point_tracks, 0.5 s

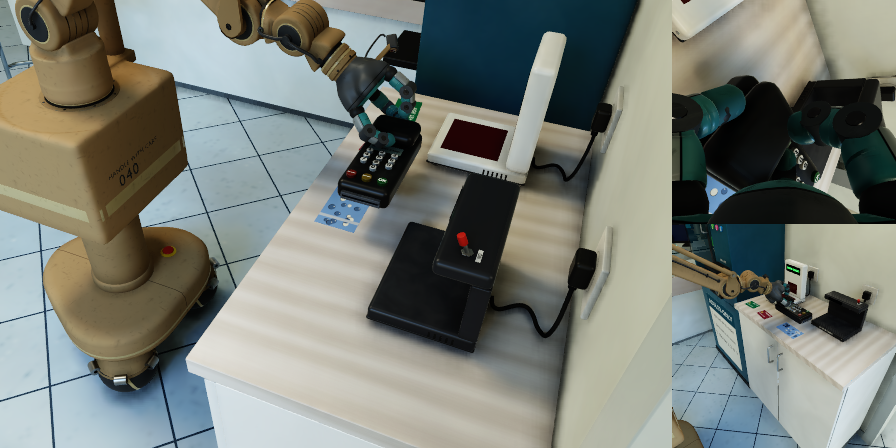R 106 -175 979, 75 65 10, -5 20 -98, 46, tips 0 -42 119, 13 7 108, -39 22 119. Camera 1545, 3 -75 -66
0: (345.1, 67.8, 0.967)
1: (398.3, 116.6, 1.011)
2: (400.7, 117.6, 0.946)
3: (0.000, -0.042, 0.119)
4: (0.013, 0.007, 0.108)
5: (-0.039, 0.022, 0.119)

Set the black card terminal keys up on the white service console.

0: (312.8, 104.0, 0.883)
1: (372.3, 156.5, 0.920)
2: (372.8, 159.3, 0.869)
3: (0.000, -0.019, 0.108)
5: (-0.009, 0.005, 0.103)
